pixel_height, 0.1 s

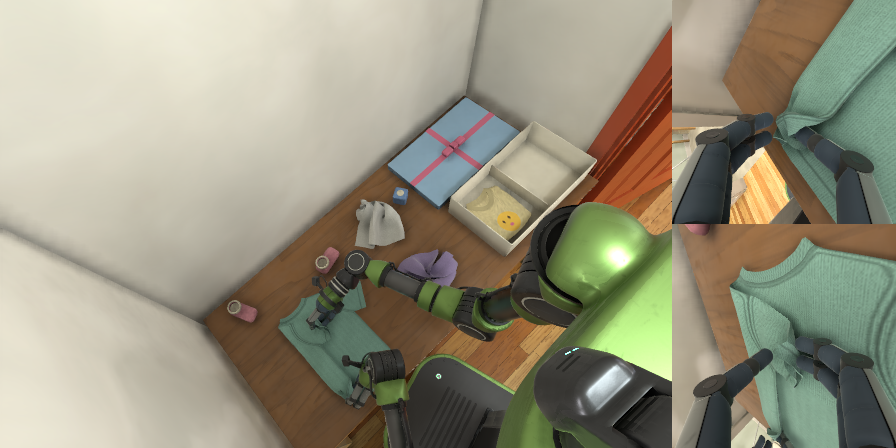R -239 1225 270, -45 79 -41, 59 61 53, 24, tips 0 -21 145, 12 21 146, -12 20 146. L -133 1227 68, -48 74 -47, 13 59 79, 23, tips 0 20 145, 12 -20 147, -12 -20 147. Base. Camera 1257, -13 89 43, 99 15 0

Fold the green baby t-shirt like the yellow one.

R317321034500500500499t500500500i500500500m500500500 L353393032500500500503t500504501i500500500m500500500 B500500500
